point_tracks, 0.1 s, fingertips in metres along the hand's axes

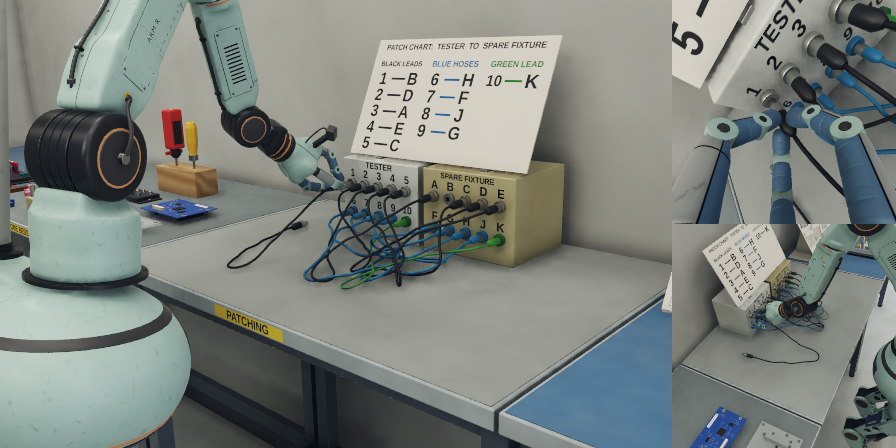R 0 -83 1462, 65 40 64, -27 92 -29, 9, tips 0 -12 147, 12 4 145, -13 4 145. Base. Camera 415, -4 -96 -26
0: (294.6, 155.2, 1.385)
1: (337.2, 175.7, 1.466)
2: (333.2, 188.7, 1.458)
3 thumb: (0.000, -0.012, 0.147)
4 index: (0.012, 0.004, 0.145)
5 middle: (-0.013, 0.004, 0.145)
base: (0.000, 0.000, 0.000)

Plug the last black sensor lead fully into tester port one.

0: (295.4, 155.0, 1.386)
1: (337.3, 177.6, 1.466)
2: (334.6, 186.4, 1.461)
3 thumb: (0.000, -0.012, 0.146)
4 index: (-0.001, 0.001, 0.139)
5 middle: (0.000, 0.003, 0.139)
